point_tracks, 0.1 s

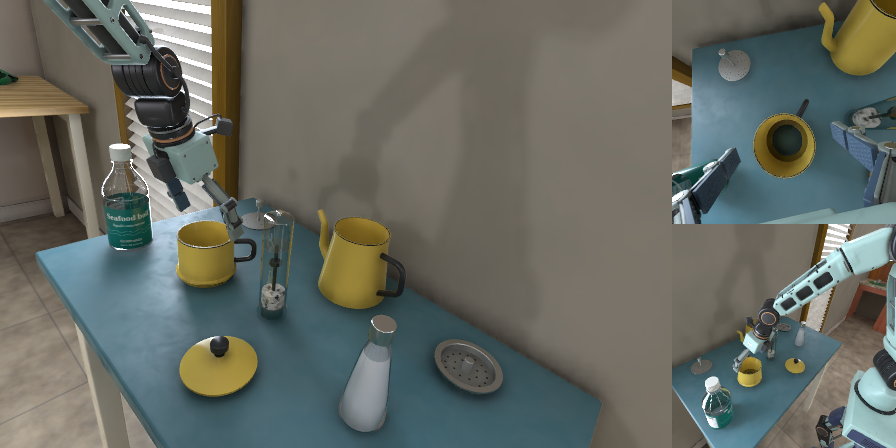R -237 -4 710, 7 72 69, 81 36 -46, 138. Base. Camera 468, 14 -88 -45
0: (187.0, 167.9, 0.627)
1: (182.2, 206.3, 0.746)
2: (237.7, 236.8, 0.673)
base: (0.000, 0.000, 0.000)

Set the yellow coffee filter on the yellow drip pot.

0: (185.9, 182.1, 0.640)
1: (183.2, 218.6, 0.756)
2: (233.7, 247.5, 0.688)
